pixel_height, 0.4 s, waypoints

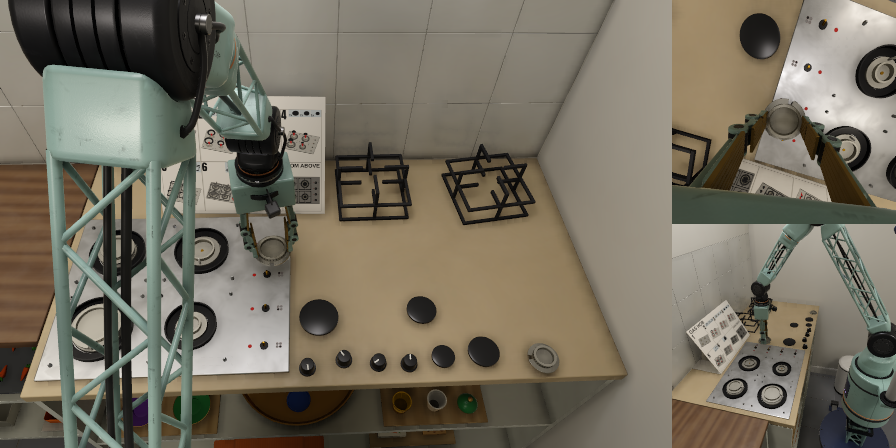R -119 918 656, 2 100 -1, -97 2 -23, 65. Camera 1005, 2 79 61, 100 -3 0

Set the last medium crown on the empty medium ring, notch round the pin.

R217233086500496502495
